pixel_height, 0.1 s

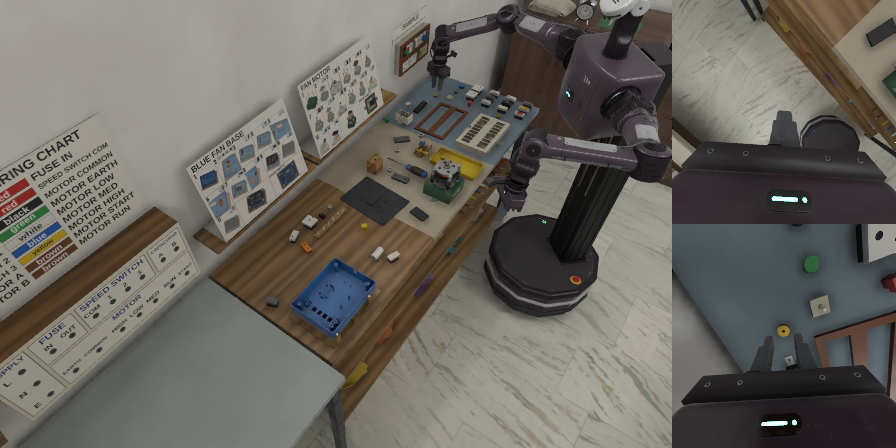R 411 1381 2061, 0 100 0, 60 0 -80, 29. L 459 1202 1043, -19 98 -9, -4 8 100, 0. Base. Camera 1440, -5 76 65, 100 6 0

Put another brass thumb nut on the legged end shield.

R436086054 L499216238 B500500500
